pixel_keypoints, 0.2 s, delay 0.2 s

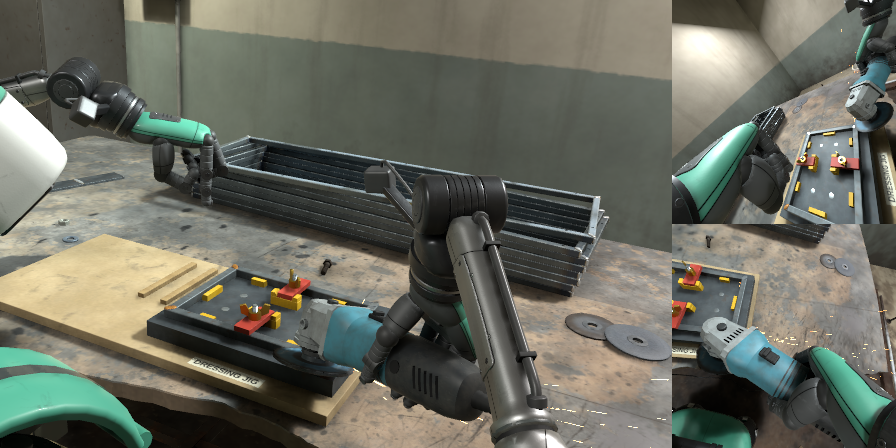R 50 160 650, -55 81 19, 61 24 75, 26, tips 24 30 122, 18 77 124, 4 64 123, -12 64 120, -27 69 109. L -178 -37 875, 27 88 38, -94 32 -7, 0, tips 21 -44 80, 18 -45 124, 6 -44 74, -10 -40 66, -23 -38 60. Base. Camera 500, 7 -93 -35

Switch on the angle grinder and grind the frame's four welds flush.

R615586497539724506555727489t500534484i501473494m500492496r500500500l500498500 L338335499363462499377454499t500500500i499498500m500500500r500500500l500500500 B500500500
